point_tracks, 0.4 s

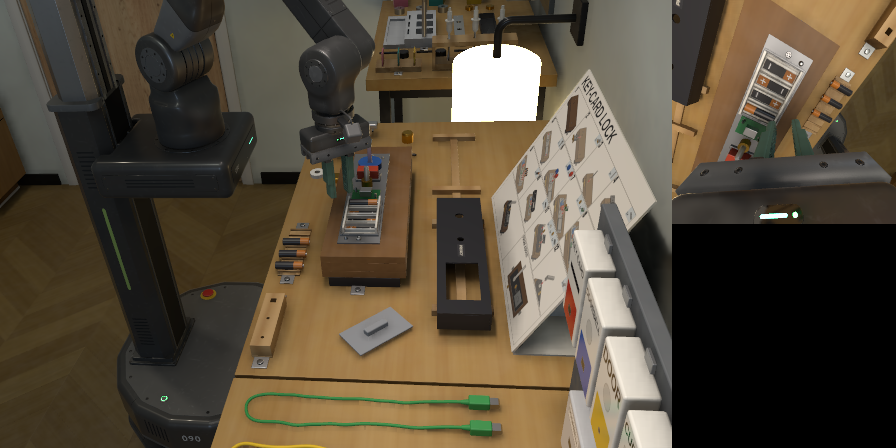R 7 -64 1172, 8 83 56, -90 30 -32, 22. Camera 721, -8 -82 -56
0: (333.2, 124.7, 1.105)
1: (349.4, 183.2, 1.179)
2: (328.1, 190.0, 1.165)

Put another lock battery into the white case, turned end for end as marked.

0: (314.1, 130.6, 1.107)
1: (331.6, 193.4, 1.167)
2: (309.6, 190.6, 1.181)
